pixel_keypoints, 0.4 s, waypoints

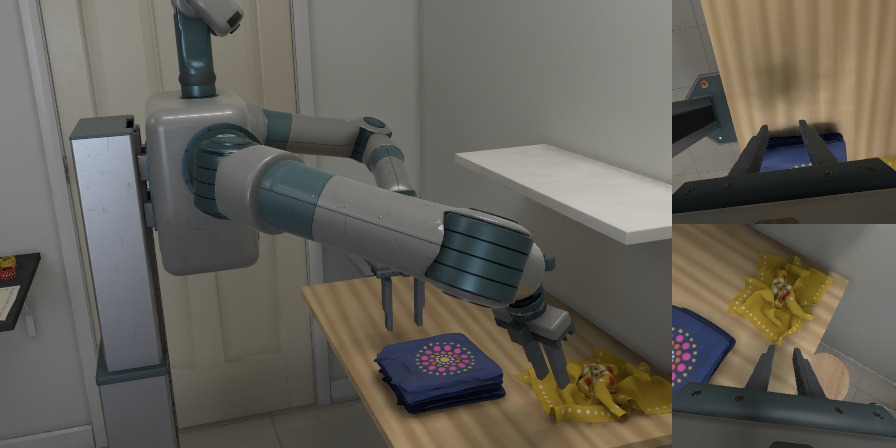R 382 268 1258, 39 77 50, 60 19 -78, 33. L 147 212 1549, 5 95 30, 96 -12 23, 56. Base. Camera 764, -5 -95 -30

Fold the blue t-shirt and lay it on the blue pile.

R696654500702717500726733500 L565565496582639496552646497 B500500500
